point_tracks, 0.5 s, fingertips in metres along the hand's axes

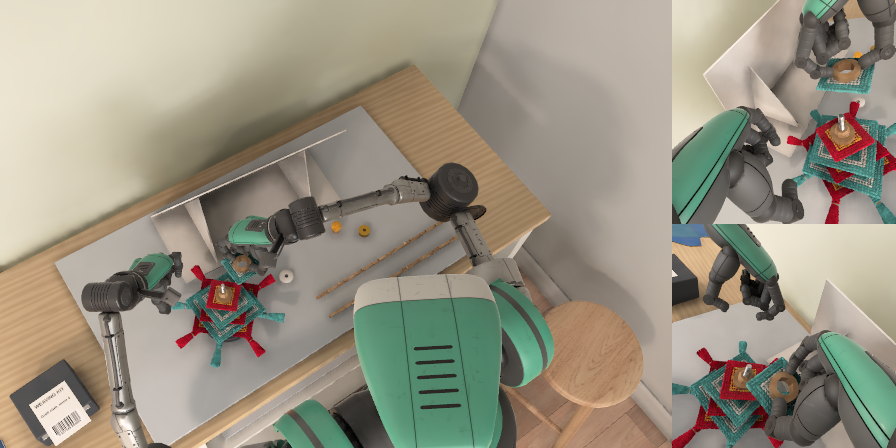R -186 82 1363, -18 65 74, -89 -43 15, 18, tips 17 24 107, 17 68 108, 6 45 63, -10 43 56, -22 42 51. L -315 130 1353, 18 50 84, -15 86 -48, 27, tips 16 -18 107, 16 -76 108, 6 -43 73, -10 -39 64, -21 -39 58. Base. Camera 2261, 8 -47 -88
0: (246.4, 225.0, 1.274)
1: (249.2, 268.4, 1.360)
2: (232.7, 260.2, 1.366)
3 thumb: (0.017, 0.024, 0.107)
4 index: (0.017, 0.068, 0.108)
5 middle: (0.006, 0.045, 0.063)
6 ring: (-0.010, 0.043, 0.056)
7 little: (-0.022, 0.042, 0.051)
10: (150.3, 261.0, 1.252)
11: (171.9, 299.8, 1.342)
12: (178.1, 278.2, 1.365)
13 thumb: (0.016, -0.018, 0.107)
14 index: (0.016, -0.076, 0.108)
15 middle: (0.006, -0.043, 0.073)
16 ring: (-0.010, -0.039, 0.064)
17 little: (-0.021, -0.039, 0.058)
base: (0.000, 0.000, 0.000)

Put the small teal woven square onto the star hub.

0: (224.8, 244.0, 1.270)
1: (225.2, 284.7, 1.356)
2: (215.3, 279.7, 1.360)
3 thumb: (0.017, 0.028, 0.105)
4 index: (0.018, 0.062, 0.106)
5 middle: (0.006, 0.044, 0.063)
6 ring: (-0.010, 0.043, 0.055)
10: (128.9, 264.7, 1.250)
11: (151.2, 303.7, 1.340)
12: (158.2, 282.2, 1.363)
13 thumb: (0.017, -0.017, 0.107)
15 middle: (0.006, -0.043, 0.074)
16 ring: (-0.010, -0.039, 0.066)
17 little: (-0.021, -0.039, 0.060)
